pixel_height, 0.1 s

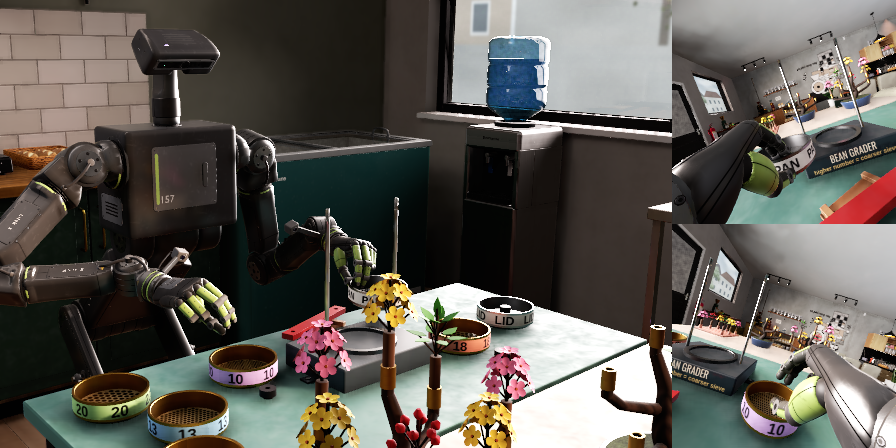R -203 501 1386, 70 68 -21, 44 -64 -63, 26, tips 15 26 124, 23 67 125, 6 67 125, -10 40 66, -22 39 59. L 49 492 1622, 17 71 -68, -58 63 52, 5, tips 16 -34 124, 23 -56 125, 6 -52 124, -10 -43 56, -22 -42 51. Base. Camera 587, 0 22 98, 100 -1 0

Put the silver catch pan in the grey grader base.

R222323086500500500500t500500499i500500500m500500500r500500500l500500500 L341283103501505499495t501488495i499508497m499504498r500500500l501501501 B500500500
